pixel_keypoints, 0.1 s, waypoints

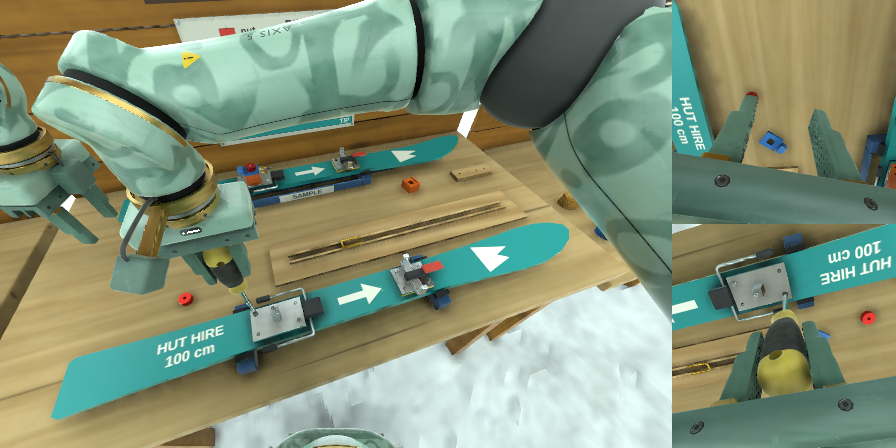R -143 60 334, 0 66 75, -96 22 -19, 32. L -391 -1 415, -1 66 75, -2 -75 66, 46. Base. Head 0 49. Camera 507, 0 -66 -75

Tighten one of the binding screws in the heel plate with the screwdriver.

R351477514399571494384569530 L197405499274476499249521499 B500500500 E501500
